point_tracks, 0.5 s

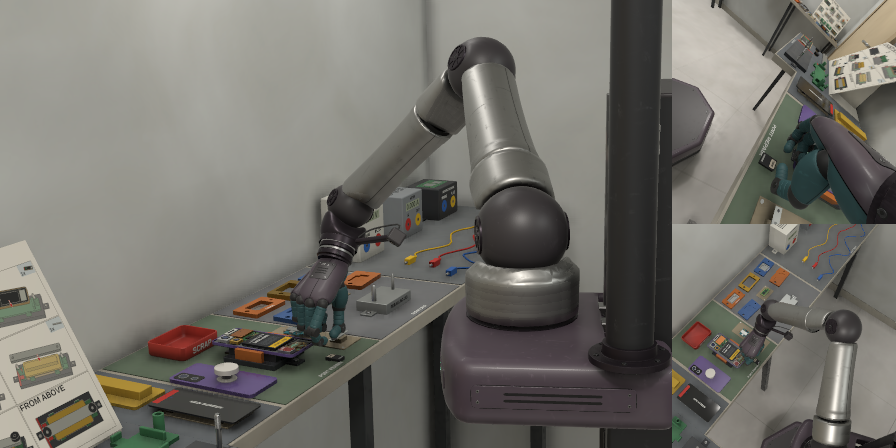R -14 195 1776, 3 98 21, -50 20 -84, 7, tips 18 31 106, 18 63 107, 6 44 74, -10 40 66, -21 39 59. Camera 638, -4 -97 -24
0: (324.3, 271.8, 1.751)
1: (330.8, 340.8, 1.788)
2: (322.2, 345.7, 1.765)
3: (0.018, 0.031, 0.106)
4: (0.018, 0.063, 0.107)
5: (0.006, 0.044, 0.074)
6: (-0.010, 0.040, 0.066)
7: (-0.021, 0.039, 0.059)

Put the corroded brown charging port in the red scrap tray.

0: (316.0, 259.3, 1.744)
1: (322.9, 329.8, 1.776)
2: (308.4, 332.1, 1.765)
3: (0.018, 0.031, 0.107)
4: (0.018, 0.062, 0.108)
5: (0.007, 0.044, 0.075)
